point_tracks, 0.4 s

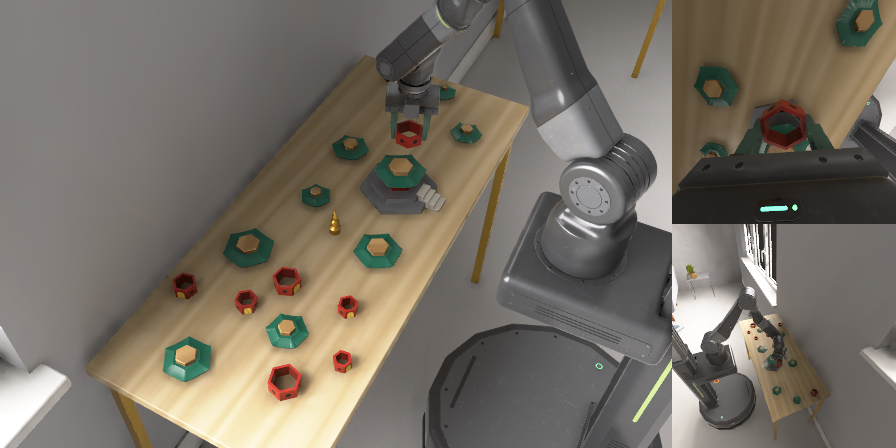R 161 -201 1595, 1 67 75, 99 8 -8, 56. Base. Camera 1852, 0 -67 -74
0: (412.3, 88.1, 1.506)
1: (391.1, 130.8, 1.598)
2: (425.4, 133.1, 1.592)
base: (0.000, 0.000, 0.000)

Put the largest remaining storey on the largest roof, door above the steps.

0: (405.7, 104.4, 1.453)
1: (387.2, 144.3, 1.552)
2: (416.4, 154.0, 1.532)
